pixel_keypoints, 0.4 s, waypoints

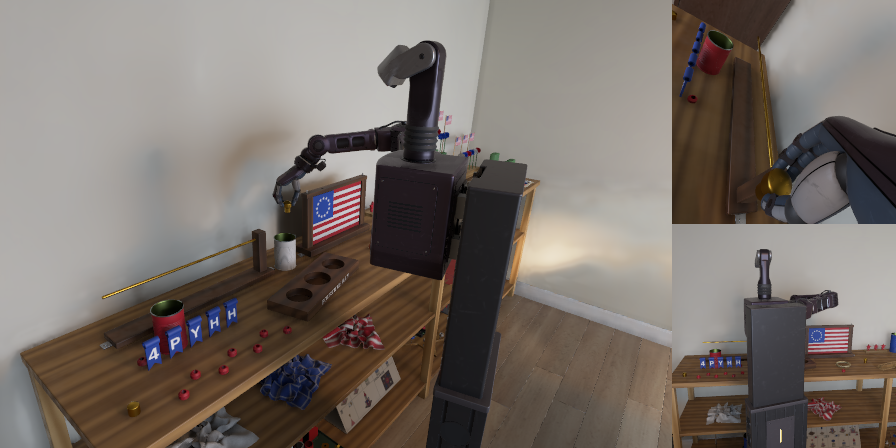R -150 -65 1328, -3 93 37, -96 7 -27, 19, tips 13 24 104, 17 57 105, 3 56 105, -11 51 102, -23 54 92. Base. Camera 701, 3 -93 -37

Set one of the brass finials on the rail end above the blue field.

R456402510460458508453458511t502518494i499488496m500494498r500500500l500500500 B500500500
